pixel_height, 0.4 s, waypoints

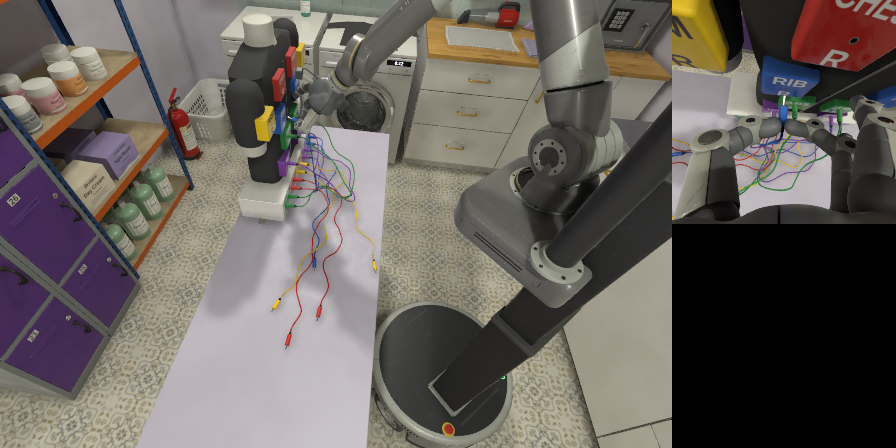R -89 573 881, -59 78 22, 13 -17 98, 3, tips 0 -16 159, 30 94 177, 0 11 161, -30 95 177. Base. Camera 887, 3 76 64, 100 -3 0

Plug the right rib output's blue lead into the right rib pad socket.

R299119315501500500497t500519487i500500500m500472478r500500500
